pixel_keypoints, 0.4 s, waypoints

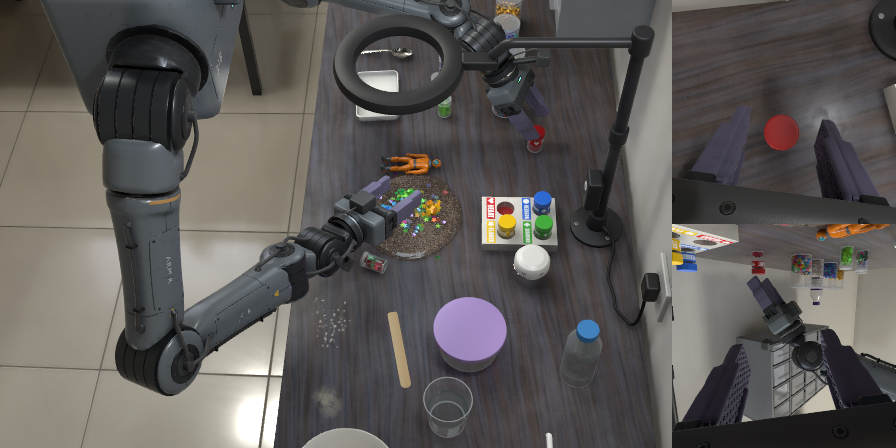R 112 -55 1694, 67 -49 56, -74 -39 56, 60. L 386 -197 1856, 58 64 49, -42 76 -50, 55. Base. Camera 1498, -8 -58 -81

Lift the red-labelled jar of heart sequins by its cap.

R517501500 L666294511690380511702339510
